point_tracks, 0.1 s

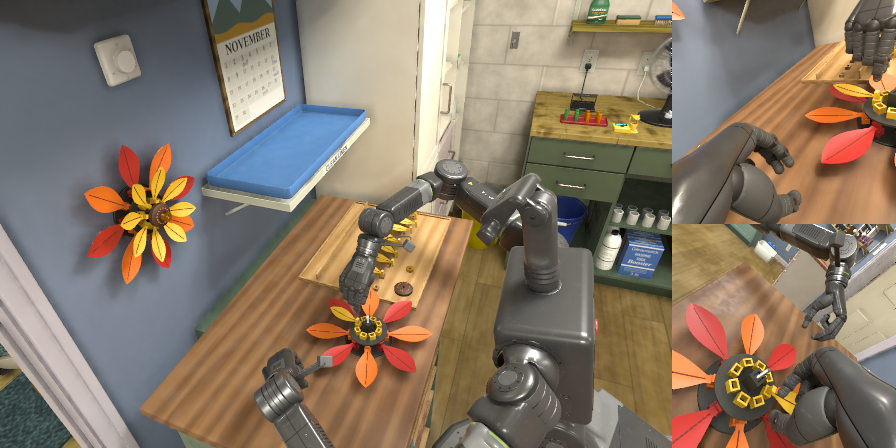R 65 213 1137, -1 83 55, -48 48 -73, 7, tips 15 31 124, 15 63 125, 7 43 71, -10 41 65, -22 40 58. L -83 354 1002, 29 57 77, 46 62 -64, 26, tips 15 -26 124, 24 -68 126, 6 -67 125, -10 -40 66, -21 -39 60. Base. Camera 920, -6 -82 -57
0: (361.6, 268.4, 1.070)
1: (361.8, 300.3, 1.147)
2: (357.4, 306.6, 1.127)
3: (0.015, 0.031, 0.124)
4: (0.015, 0.063, 0.125)
5: (0.007, 0.043, 0.071)
6: (-0.010, 0.041, 0.065)
7: (-0.022, 0.040, 0.058)
10: (279.4, 357.4, 0.910)
11: (303.6, 383.0, 0.987)
12: (295.5, 366.3, 1.017)
13: (0.015, -0.026, 0.124)
14: (0.024, -0.068, 0.126)
15: (0.006, -0.067, 0.125)
16: (-0.010, -0.040, 0.066)
17: (-0.021, -0.039, 0.060)
base: (0.000, 0.000, 0.000)

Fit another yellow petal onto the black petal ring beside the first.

0: (367.2, 254.5, 1.113)
1: (368.2, 285.8, 1.190)
2: (364.2, 291.8, 1.170)
4: (0.015, 0.062, 0.125)
5: (0.006, 0.043, 0.073)
7: (-0.021, 0.040, 0.059)
10: (279.5, 357.0, 0.911)
11: (303.7, 382.7, 0.988)
12: (295.6, 366.0, 1.017)
15: (0.006, -0.068, 0.125)
16: (-0.010, -0.040, 0.067)
